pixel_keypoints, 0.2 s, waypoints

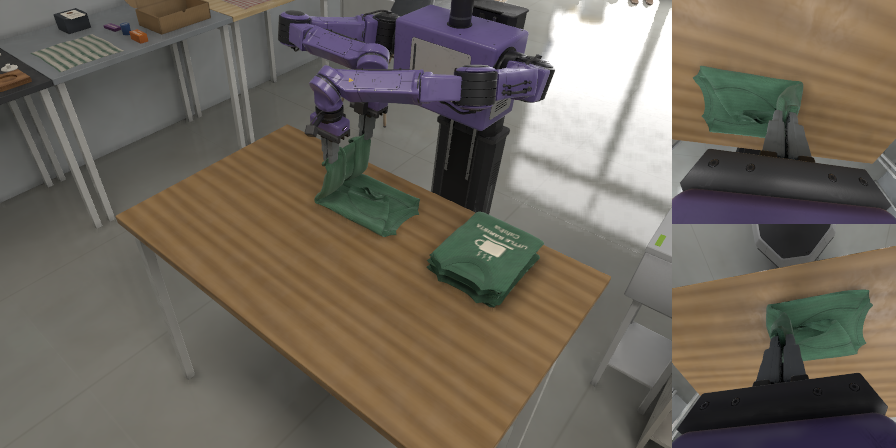R 84 -255 1483, -5 77 64, 76 45 -47, 8. L -14 -180 1396, 1 72 70, -76 -45 47, 8. Base. Camera 941, -2 -76 -65

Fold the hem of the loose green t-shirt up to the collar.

R543314490534369491540373494 L504349490499404491505408494 B500500500
